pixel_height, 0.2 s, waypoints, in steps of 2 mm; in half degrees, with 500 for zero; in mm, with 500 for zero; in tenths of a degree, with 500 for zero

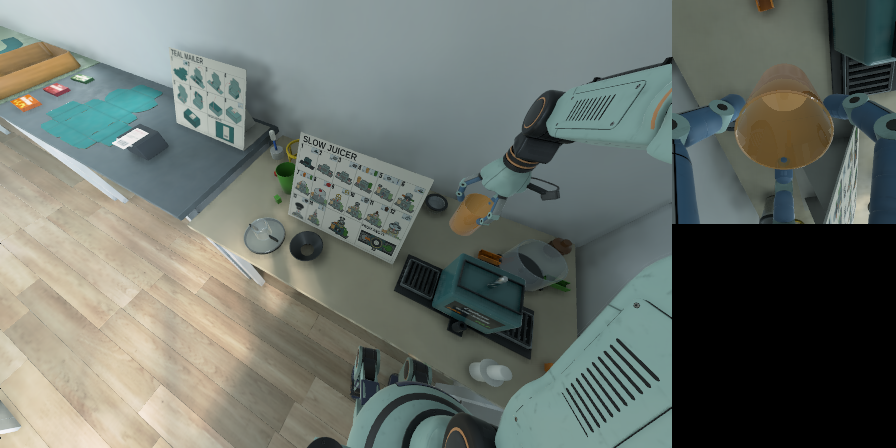R 378 475 356, 1 100 1, -94 1 -33, 73, tips 0 -44 146, 38 23 146, -39 22 146. Base. Camera 1462, 0 85 53, 100 0 0

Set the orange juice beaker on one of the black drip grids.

R472207507499492501485t500510498i487492498m513492498 B500500500
